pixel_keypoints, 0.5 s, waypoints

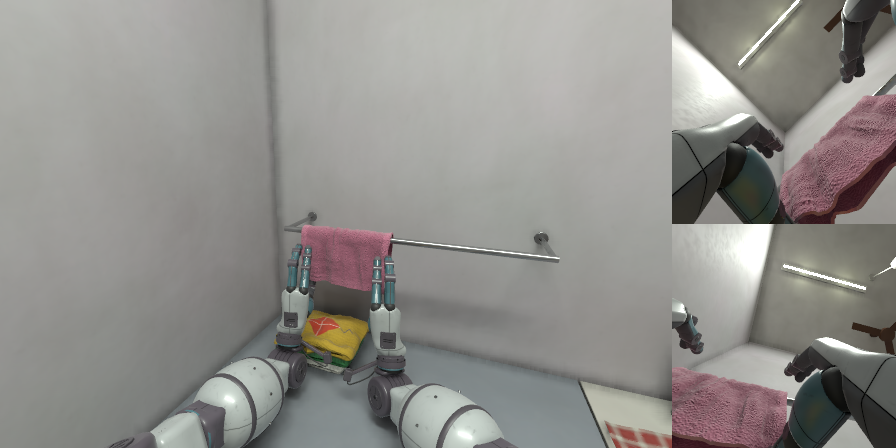R 107 141 803, 4 -72 70, -3 -70 -72, 119, tips 21 -14 152, 30 128 154, 5 130 154. L -74 119 873, 17 -71 68, 8 70 71, 119, tips 22 14 152, 30 -129 154, 6 -131 155. Base. Head 9 14. Camera 1403, 0 -97 -25

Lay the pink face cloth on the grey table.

R545650502541604501544557501t500500500i500501500m500500500 L460623501475586501468539500t500500500m500500500 B500500500
